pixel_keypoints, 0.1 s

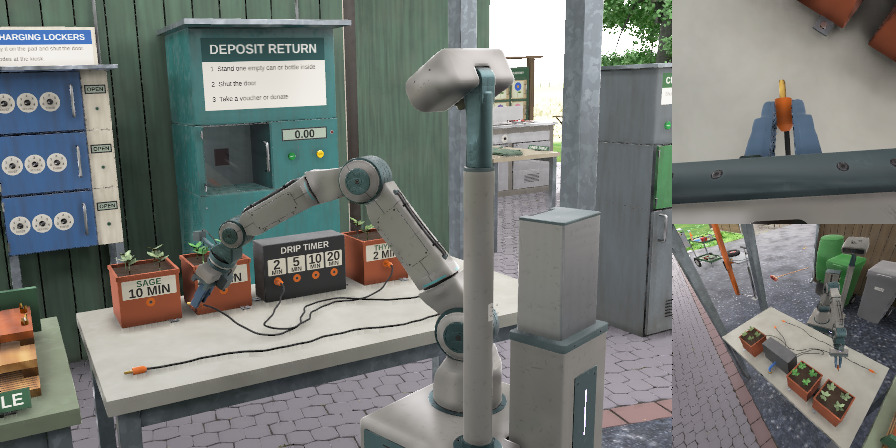R -344 193 1701, -49 78 39, 41 -19 89, 14. Base. Camera 602, -4 -98 -20

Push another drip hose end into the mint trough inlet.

R389557505369611515375607507 B500500500
